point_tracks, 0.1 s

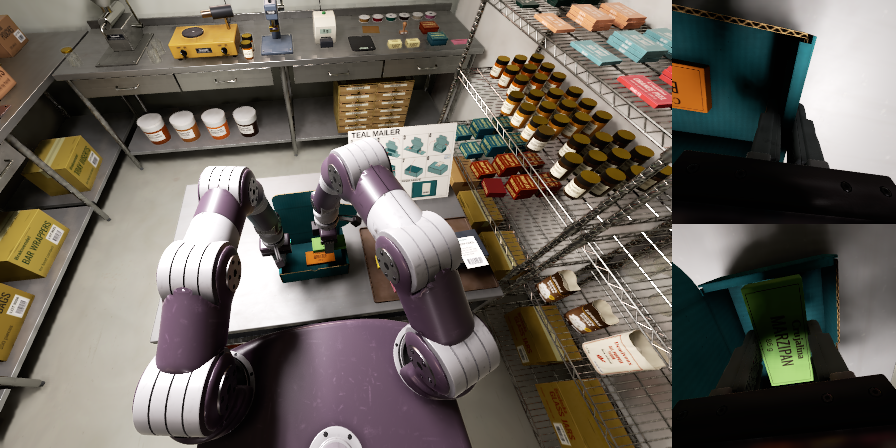R -26 62 899, 1 56 83, 15 82 -55, 48. L -193 121 951, 0 55 83, -99 13 -9, 13. Base. Head -8 56. Camera 905, 0 -56 -83
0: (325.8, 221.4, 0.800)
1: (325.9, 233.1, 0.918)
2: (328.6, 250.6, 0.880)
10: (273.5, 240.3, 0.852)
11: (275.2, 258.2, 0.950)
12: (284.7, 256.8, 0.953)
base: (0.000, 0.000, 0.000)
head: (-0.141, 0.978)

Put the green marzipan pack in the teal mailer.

0: (317.2, 229.3, 0.836)
1: (318.0, 240.1, 0.953)
2: (320.4, 256.4, 0.918)
10: (273.4, 240.5, 0.852)
11: (276.9, 258.1, 0.951)
12: (282.7, 257.2, 0.952)
